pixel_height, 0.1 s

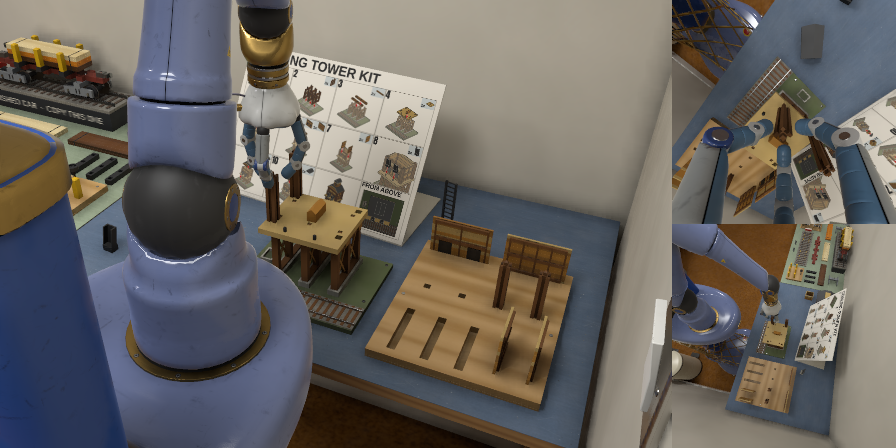R -93 538 940, 0 100 -1, 18 1 98, 29, tips 0 -23 146, 20 12 147, -19 11 146. Base. Camera 733, 1 56 83, 100 -1 0

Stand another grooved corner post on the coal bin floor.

R282154226500500500499t500501500i500500500m500500500 B500500500
